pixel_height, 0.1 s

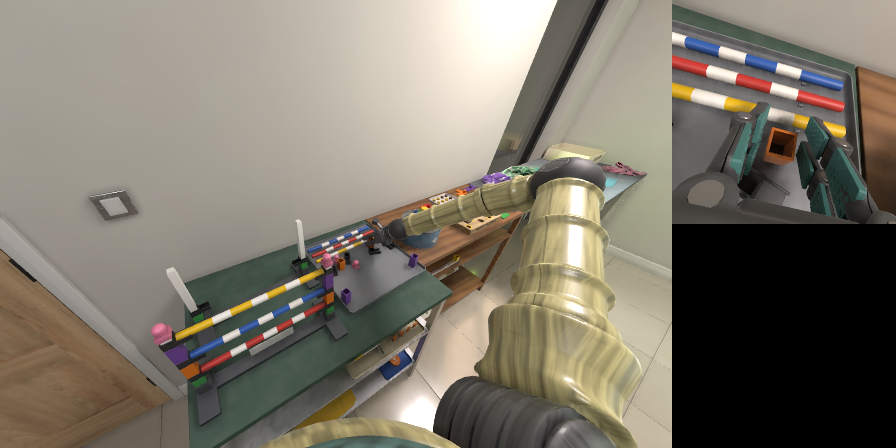R 168 691 854, -36 71 61, 86 0 51, 42. Base. Camera 744, 0 58 82, 100 0 0

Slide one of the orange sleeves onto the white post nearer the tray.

R370238052500500500500 B500500500
